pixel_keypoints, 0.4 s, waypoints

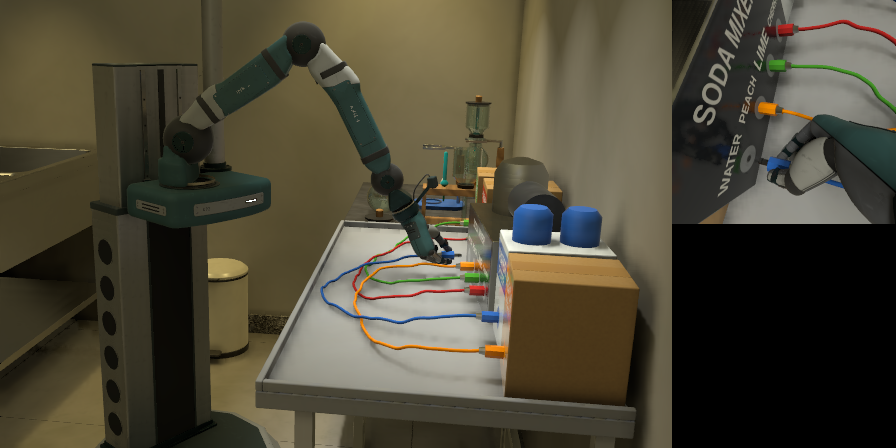R 264 73 1752, 70 39 60, -7 87 -49, 5, tips 16 33 124, 16 62 125, 7 45 63. Base. Camera 540, 2 -97 -24

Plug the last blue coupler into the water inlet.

R577515499609539499609549500t503516495i502482494m500500499 B500500500
